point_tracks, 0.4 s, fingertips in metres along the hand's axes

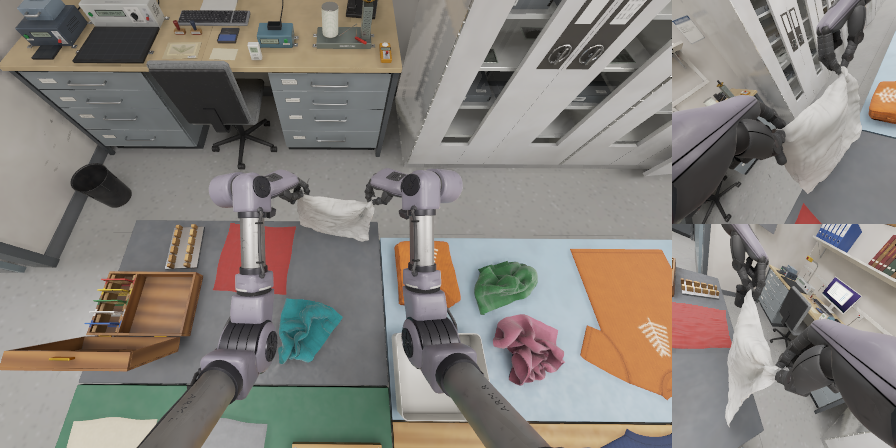R 109 -68 752, -17 40 90, -69 -70 18, 0, tips 16 45 122, 21 56 125, 5 52 125, -12 43 56, -28 40 51. L -112 -67 754, 22 41 88, -57 79 -23, 0, tips 20 -70 111, 23 -78 126, 5 -36 117, -12 -43 55, -28 -40 51. Base. Camera 1772, 0 -41 -91
0: (387.4, 176.4, 0.644)
1: (375.1, 202.0, 0.750)
2: (370.1, 197.3, 0.754)
3 thumb: (0.016, 0.045, 0.122)
4 index: (0.021, 0.056, 0.125)
5 middle: (0.005, 0.052, 0.125)
6 ring: (-0.012, 0.043, 0.056)
7 little: (-0.028, 0.040, 0.051)
10: (279.6, 176.1, 0.648)
11: (294.4, 202.5, 0.752)
12: (298.6, 197.2, 0.756)
13 thumb: (0.020, -0.070, 0.111)
14 index: (0.023, -0.078, 0.126)
15 middle: (0.005, -0.036, 0.117)
16 ring: (-0.012, -0.043, 0.055)
17 little: (-0.028, -0.040, 0.051)
base: (0.000, 0.000, 0.000)

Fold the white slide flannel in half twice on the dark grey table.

0: (388.5, 169.0, 0.655)
1: (376.3, 195.3, 0.762)
2: (371.4, 190.7, 0.765)
3 thumb: (0.018, 0.065, 0.112)
4 index: (0.020, 0.041, 0.119)
5 middle: (0.005, 0.042, 0.119)
6 ring: (-0.012, 0.042, 0.057)
7 little: (-0.027, 0.039, 0.052)
10: (279.7, 170.3, 0.660)
11: (294.4, 197.0, 0.763)
12: (298.5, 191.8, 0.768)
13 thumb: (0.019, -0.072, 0.110)
14 index: (0.022, -0.073, 0.126)
15 middle: (0.005, -0.035, 0.117)
16 ring: (-0.012, -0.042, 0.056)
17 little: (-0.027, -0.040, 0.051)
